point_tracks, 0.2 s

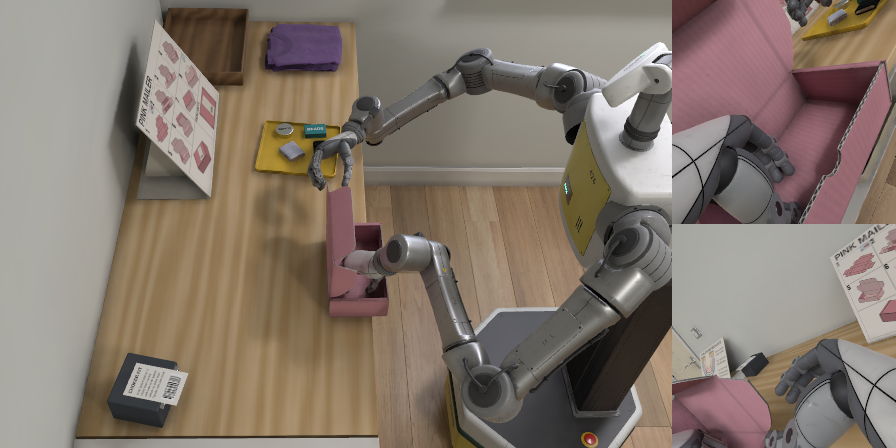R -6 -105 1908, 7 93 -36, -99 1 -17, 39, tips 14 23 134, 25 78 135, 7 79 135, -11 79 131. L 58 145 1839, -2 65 76, 89 36 -28, 30, tips 15 -28 134, 25 -73 136, 7 -74 135, -12 -74 131. Base. Camera 2292, 3 -65 -76
0: (329.4, 137.7, 1.951)
1: (344.4, 180.9, 1.913)
2: (320.8, 180.8, 1.903)
3: (0.014, 0.023, 0.134)
4: (0.025, 0.078, 0.135)
5: (0.007, 0.079, 0.135)
6: (-0.011, 0.079, 0.131)
10: (361.7, 252.4, 1.748)
11: (368.6, 287.6, 1.832)
12: (349.9, 279.7, 1.846)
13: (0.015, -0.028, 0.134)
14: (0.025, -0.073, 0.136)
15: (0.007, -0.074, 0.135)
16: (-0.012, -0.074, 0.131)
base: (0.000, 0.000, 0.000)

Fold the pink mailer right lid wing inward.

0: (332.8, 144.7, 1.941)
1: (345.8, 188.5, 1.900)
2: (322.0, 188.6, 1.897)
5: (0.006, 0.079, 0.136)
10: (361.3, 254.1, 1.753)
11: (369.3, 289.5, 1.836)
12: (349.7, 281.5, 1.851)
13: (0.015, -0.028, 0.135)
14: (0.026, -0.078, 0.137)
base: (0.000, 0.000, -0.001)
